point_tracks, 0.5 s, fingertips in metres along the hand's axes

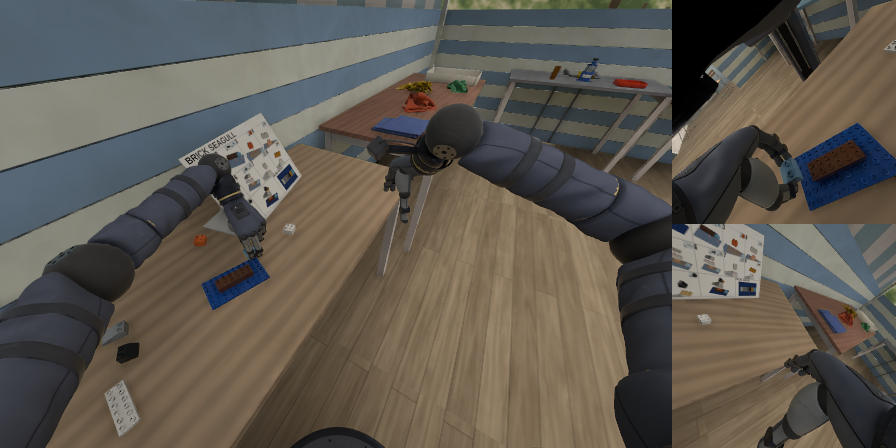R 137 -52 536, 0 74 67, -11 -67 74, 96, tips 15 -12 123, 21 106 124, 4 106 125, -13 107 122, -28 104 102. L -232 70 633, 0 74 67, -69 -49 54, 27, tips 15 -26 124, 23 -68 125, 6 -67 125, -10 -42 56, -22 -42 51. Base. Camera 562, 0 -74 -67
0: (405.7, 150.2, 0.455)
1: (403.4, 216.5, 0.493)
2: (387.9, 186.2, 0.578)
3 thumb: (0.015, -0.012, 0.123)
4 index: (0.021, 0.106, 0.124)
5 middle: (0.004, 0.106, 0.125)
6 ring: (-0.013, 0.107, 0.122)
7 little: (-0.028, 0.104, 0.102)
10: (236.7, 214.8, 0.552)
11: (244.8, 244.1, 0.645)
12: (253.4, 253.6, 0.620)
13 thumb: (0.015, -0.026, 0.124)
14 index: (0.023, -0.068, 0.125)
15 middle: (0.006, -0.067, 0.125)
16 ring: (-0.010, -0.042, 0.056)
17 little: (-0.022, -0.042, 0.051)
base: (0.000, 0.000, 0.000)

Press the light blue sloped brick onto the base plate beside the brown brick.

0: (405.8, 150.2, 0.455)
1: (403.5, 216.5, 0.493)
2: (388.0, 186.2, 0.578)
10: (243.1, 230.2, 0.582)
11: (252.0, 257.2, 0.672)
12: (256.3, 264.5, 0.653)
13 thumb: (0.016, -0.039, 0.121)
14 index: (0.023, -0.062, 0.123)
15 middle: (0.006, -0.060, 0.123)
